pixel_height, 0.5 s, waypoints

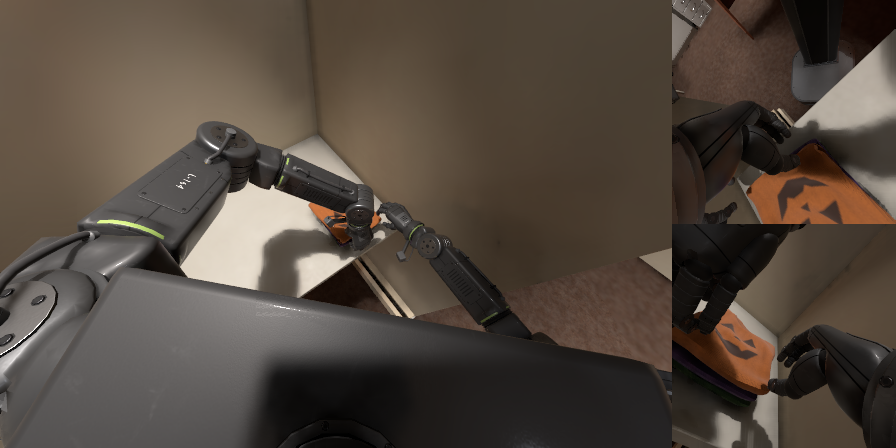R 153 651 349, -27 86 42, -46 -50 73, 26, tips 13 20 105, 18 59 105, 3 59 105, -11 59 102, -23 61 92. L 44 650 280, -26 86 43, -46 -50 73, 26, tips 13 -20 105, 18 -59 105, 3 -59 105, -10 -59 102, -23 -60 92. Base. Camera 770, 0 89 45, 100 0 0

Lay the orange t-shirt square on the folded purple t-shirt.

R382216134500500500499t500500500i500500500m500500500r500500500l500499500 L349235134500500500501t500500500i500500500m500500500r500500500l500500500 B500500500
